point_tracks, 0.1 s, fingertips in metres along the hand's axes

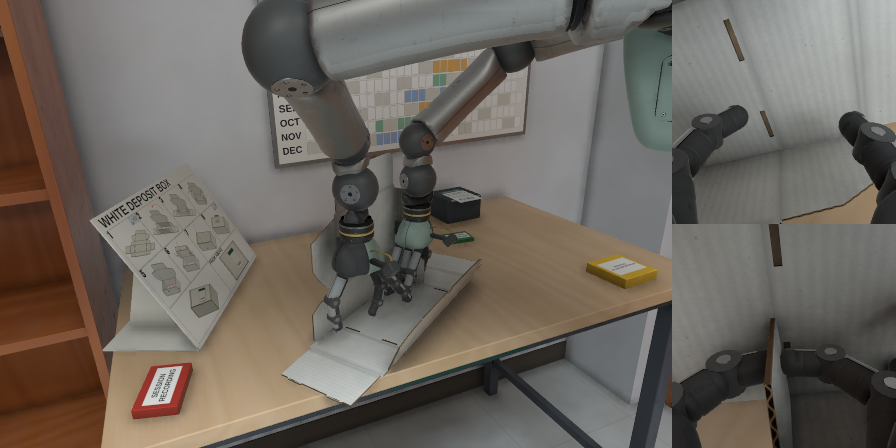R 178 123 1069, 3 94 35, -60 30 -74, 0, tips 0 -12 127, 23 81 144, 0 4 129, -23 79 145. L 41 160 850, 4 94 34, -83 22 -52, 60, tips 0 47 148, 23 -98 133, 0 -31 149, -23 -96 135. Base. Camera 511, -6 -94 -35
0: (415.0, 228.1, 1.026)
1: (415.3, 275.5, 1.076)
2: (411.1, 278.8, 1.061)
3 thumb: (0.000, -0.012, 0.127)
4 index: (0.023, 0.081, 0.144)
5 middle: (0.000, 0.004, 0.129)
6 ring: (-0.023, 0.079, 0.145)
10: (356.0, 250.5, 0.809)
11: (339.2, 318.6, 0.829)
12: (374.8, 304.4, 0.871)
13 thumb: (0.000, 0.047, 0.148)
14 index: (0.023, -0.098, 0.133)
15 middle: (0.000, -0.031, 0.149)
16 ring: (-0.023, -0.096, 0.135)
base: (0.000, 0.000, 0.000)

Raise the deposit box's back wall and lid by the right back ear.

0: (416.4, 226.0, 1.053)
1: (417.2, 272.1, 1.104)
2: (413.1, 275.5, 1.089)
3 thumb: (0.000, -0.001, 0.121)
4 index: (0.023, 0.078, 0.145)
5 middle: (0.000, -0.012, 0.118)
6 ring: (-0.023, 0.078, 0.145)
10: (355.4, 247.6, 0.808)
11: (329.4, 319.6, 0.818)
12: (382.6, 298.6, 0.880)
13 thumb: (0.000, 0.060, 0.145)
14 index: (0.023, -0.103, 0.129)
15 middle: (0.000, -0.055, 0.147)
16 ring: (-0.023, -0.103, 0.129)
